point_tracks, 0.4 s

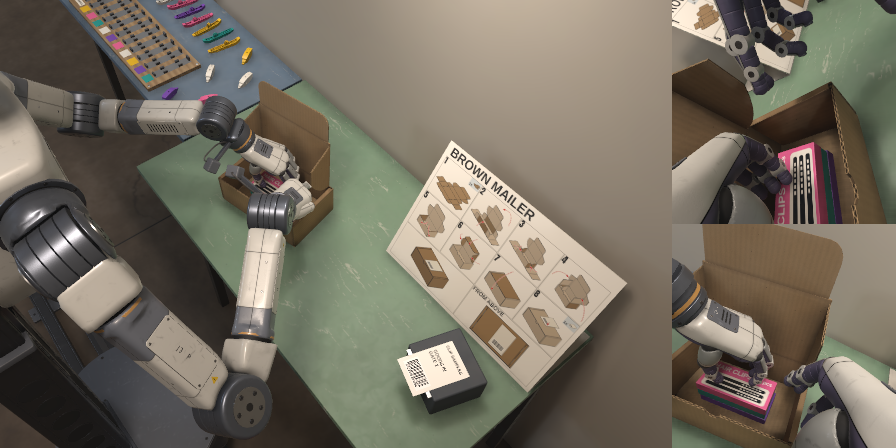R -121 -33 1264, -33 32 89, 63 -63 45, 96, tips 15 -13 123, 21 105 124, 5 106 126, -12 64 117, -22 48 97. L -143 -89 1397, 4 50 86, -97 -19 15, 40, tips 15 -19 124, 21 -75 125, 4 -74 125, -12 -75 122, -28 -77 109. Base. Camera 1927, 0 -59 -81
0: (292.2, 186.0, 1.157)
1: (258.2, 224.7, 1.237)
2: (295.4, 190.3, 1.290)
3: (0.015, -0.013, 0.123)
4: (0.021, 0.105, 0.124)
5: (0.005, 0.106, 0.126)
6: (-0.012, 0.064, 0.117)
7: (-0.022, 0.048, 0.097)
10: (266.5, 153.4, 1.293)
11: (261.1, 182.4, 1.401)
12: (285.9, 187.0, 1.392)
13: (0.015, -0.019, 0.124)
14: (0.021, -0.075, 0.125)
15: (0.004, -0.074, 0.125)
16: (-0.012, -0.075, 0.122)
17: (-0.028, -0.077, 0.109)
base: (0.000, 0.000, 0.000)

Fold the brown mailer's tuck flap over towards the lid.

0: (292.5, 185.5, 1.157)
1: (258.8, 224.4, 1.238)
2: (295.8, 189.9, 1.290)
3: (0.015, -0.010, 0.124)
4: (0.021, 0.102, 0.125)
5: (0.004, 0.103, 0.126)
6: (-0.013, 0.103, 0.122)
7: (-0.028, 0.094, 0.106)
10: (266.5, 155.6, 1.300)
11: (259.4, 183.9, 1.409)
12: (286.5, 189.1, 1.399)
13: (0.017, -0.014, 0.124)
14: (0.021, -0.080, 0.125)
15: (0.004, -0.078, 0.125)
16: (-0.012, -0.078, 0.122)
17: (-0.028, -0.080, 0.109)
